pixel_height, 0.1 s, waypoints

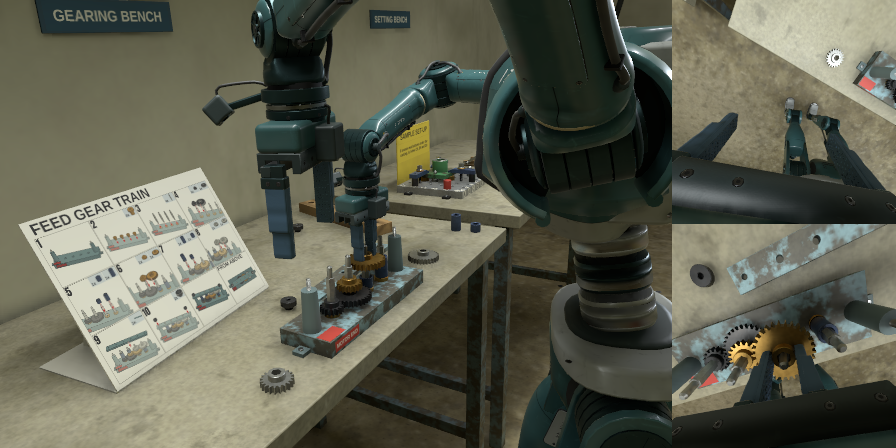R 33 380 1007, 0 100 0, 65 -1 76, 27. L -44 185 576, 0 100 0, 32 0 95, 110. Base. Camera 492, -2 30 95, 100 6 0

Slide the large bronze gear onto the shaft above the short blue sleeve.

R364258096500501500473 L306227307 B500501500
